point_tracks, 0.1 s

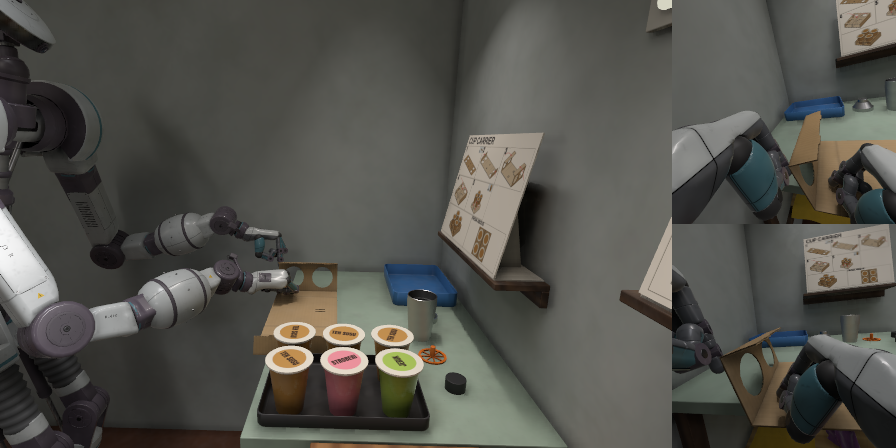R -162 237 1325, 37 55 75, 92 -29 -25, 0, tips 30 55 100, 26 62 154, 8 54 93. L -207 143 1389, 41 91 3, -83 38 -41, 0, tips 30 -54 100, 26 -58 153, 8 -55 93. Base. Camera 1335, 2 -98 -22
0: (271.5, 275.5, 1.236)
1: (286.1, 291.7, 1.328)
2: (291.2, 290.3, 1.323)
3: (0.030, 0.055, 0.100)
4: (0.026, 0.062, 0.154)
5: (0.008, 0.054, 0.093)
10: (265.0, 232.1, 1.386)
11: (276.0, 263.2, 1.385)
12: (280.8, 260.9, 1.394)
13: (0.030, -0.054, 0.100)
14: (0.026, -0.058, 0.153)
15: (0.008, -0.055, 0.093)
base: (0.000, 0.000, 0.000)

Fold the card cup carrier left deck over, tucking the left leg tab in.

0: (272.6, 279.2, 1.240)
1: (286.5, 295.7, 1.331)
2: (291.6, 294.4, 1.326)
3: (0.030, 0.054, 0.100)
4: (0.027, 0.053, 0.151)
5: (0.008, 0.054, 0.094)
10: (266.1, 232.4, 1.393)
11: (276.5, 263.5, 1.384)
12: (281.5, 261.4, 1.392)
13: (0.030, -0.055, 0.100)
14: (0.026, -0.054, 0.152)
base: (0.000, 0.000, 0.001)
